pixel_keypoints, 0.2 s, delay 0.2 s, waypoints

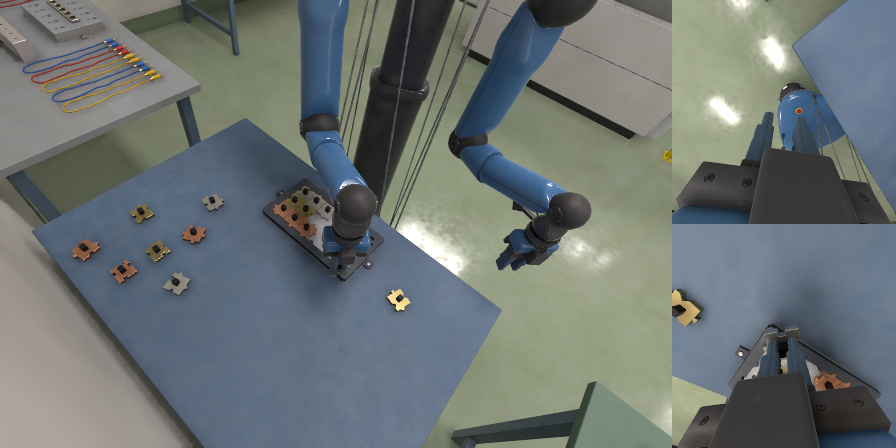R 8 92 796, -13 57 81, -99 -1 -15, 13. L 435 100 859, -12 57 82, -99 -4 -12, 28. Base. Camera 791, 12 -57 -81

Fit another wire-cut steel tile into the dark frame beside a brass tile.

R521494536516538529508534536 L698520501 B500500501
